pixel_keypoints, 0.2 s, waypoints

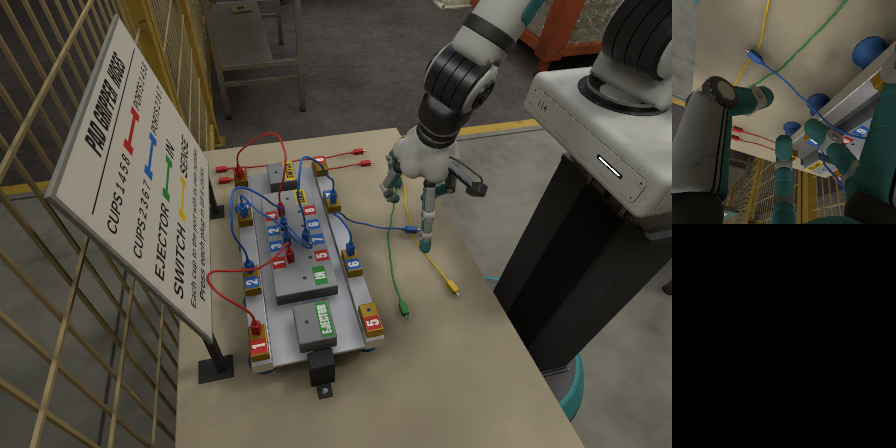R 134 -58 730, -9 50 86, -97 -24 4, 42, tips 0 -29 147, 113 -37 129, 17 23 147, -17 23 146, -113 -37 129. Base. Camera 668, 1 -69 -73

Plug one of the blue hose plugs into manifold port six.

R589387539593456530557453529t500500500i500500500m500500500r500499501l500500500 B500500500
